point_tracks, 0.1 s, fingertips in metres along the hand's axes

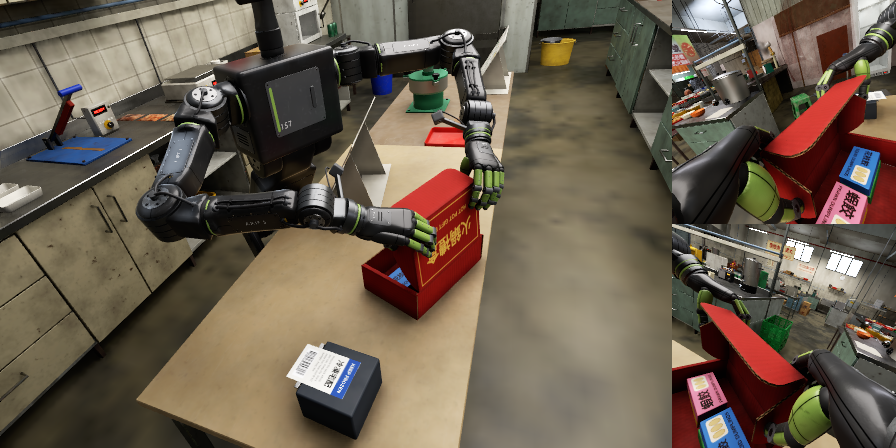R 150 37 782, 48 52 70, 87 -22 -43, 58, tips 14 10 124, 21 83 126, 4 83 125, -12 83 121, -28 86 109. L 303 -56 891, -19 95 25, -11 -28 95, 58, tips 15 -10 124, 21 -83 125, 4 -83 125, -12 -84 122, -28 -86 109. Base. Camera 1455, -14 -82 -56
0: (386.0, 208.5, 0.697)
1: (390.9, 244.7, 0.799)
2: (427.6, 237.3, 0.765)
3 thumb: (0.014, 0.010, 0.124)
4 index: (0.021, 0.083, 0.126)
5 middle: (0.004, 0.083, 0.125)
6 ring: (-0.012, 0.083, 0.121)
7 little: (-0.028, 0.086, 0.109)
10: (481.0, 146.7, 0.861)
11: (459.2, 195.1, 0.928)
12: (474.0, 202.4, 0.854)
13 thumb: (0.015, -0.010, 0.124)
14 index: (0.021, -0.083, 0.125)
15 middle: (0.004, -0.083, 0.125)
16 ring: (-0.012, -0.084, 0.122)
17 little: (-0.028, -0.086, 0.109)
base: (0.000, 0.000, 0.000)

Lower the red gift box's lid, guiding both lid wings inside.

0: (377.4, 208.8, 0.716)
1: (386.6, 246.0, 0.813)
2: (421.2, 236.8, 0.779)
3 thumb: (0.015, 0.011, 0.124)
4 index: (0.021, 0.082, 0.126)
5 middle: (0.004, 0.082, 0.125)
10: (472.4, 147.9, 0.878)
11: (454.3, 196.7, 0.941)
12: (467.8, 202.4, 0.867)
